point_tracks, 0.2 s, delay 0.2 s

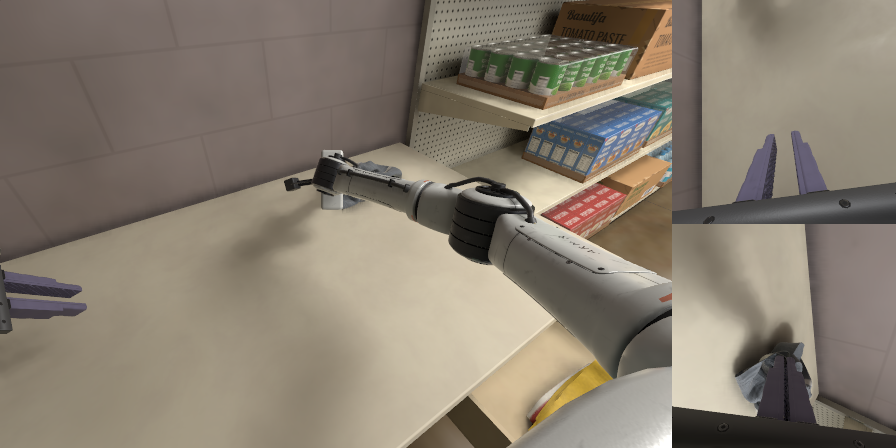R -8 -105 870, 1 -6 100, 0 -100 -6, 2. L -424 122 523, 12 30 95, 49 81 -32, 22. Base. Head -32 38. Camera 1339, 0 -79 -62
0: (331.3, 180.4, 0.750)
1: (332.1, 187.8, 0.871)
2: (332.1, 179.3, 0.869)
10: (-14.6, 291.9, 0.410)
11: (73.5, 311.0, 0.517)
12: (67.5, 288.0, 0.530)
base: (0.000, 0.000, 0.000)
head: (-0.560, 0.664)

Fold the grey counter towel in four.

0: (331.8, 161.6, 0.691)
1: (330.6, 170.0, 0.811)
2: (330.4, 161.8, 0.809)
10: (-14.5, 291.8, 0.409)
11: (73.5, 311.0, 0.516)
12: (67.4, 288.0, 0.530)
head: (-0.562, 0.664)
